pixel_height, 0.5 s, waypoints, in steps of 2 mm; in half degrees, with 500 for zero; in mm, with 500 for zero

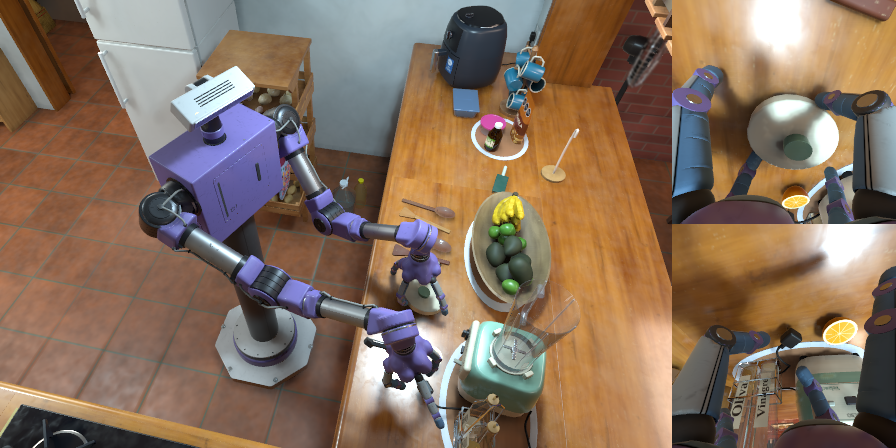R 219 1238 456, 27 96 -11, 91 -22 36, 62, tips 0 -41 179, 145 0 159, 0 41 179, -145 0 159. L 276 1316 785, 9 99 -10, 76 0 65, 114, tips 0 71 179, 115 0 177, 0 -62 179, -116 0 177. Camera 2275, 0 77 63, 100 0 0

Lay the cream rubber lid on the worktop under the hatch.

R414377519500500500501t500500500i502500499m500500500r498500499 L417290479502500501556t500531501i515500492m501466500r484500491
